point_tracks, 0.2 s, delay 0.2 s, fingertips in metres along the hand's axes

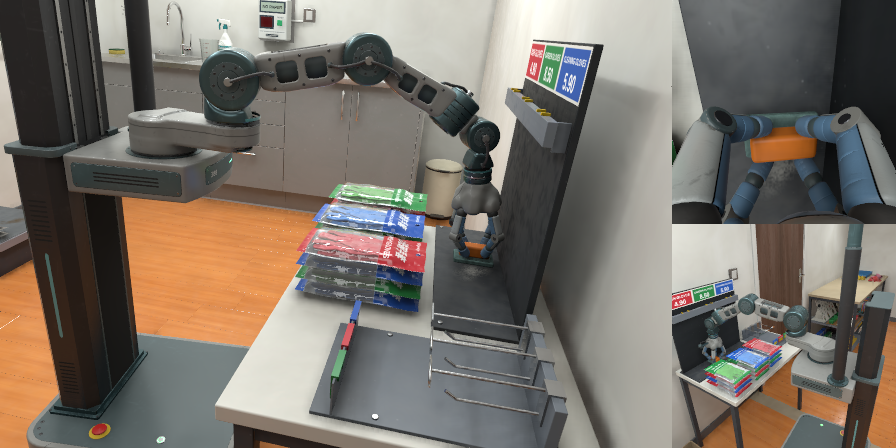R 322 53 1108, 7 93 37, 54 27 -80, 41, tips 0 -30 157, 30 0 157, 0 30 157, -30 0 157. Base. Camera 489, 7 -92 -38
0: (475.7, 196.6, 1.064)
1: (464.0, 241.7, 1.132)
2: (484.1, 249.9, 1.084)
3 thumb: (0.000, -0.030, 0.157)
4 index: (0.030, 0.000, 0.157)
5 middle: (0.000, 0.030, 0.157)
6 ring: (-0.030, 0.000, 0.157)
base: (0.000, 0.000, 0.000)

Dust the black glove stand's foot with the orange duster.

0: (477.9, 210.6, 0.995)
1: (467.4, 258.7, 1.058)
2: (483.6, 266.0, 1.021)
3 thumb: (0.000, -0.013, 0.149)
4 index: (0.002, 0.000, 0.143)
5 middle: (-0.001, 0.001, 0.142)
6 ring: (-0.002, 0.000, 0.142)
base: (0.000, 0.000, -0.001)
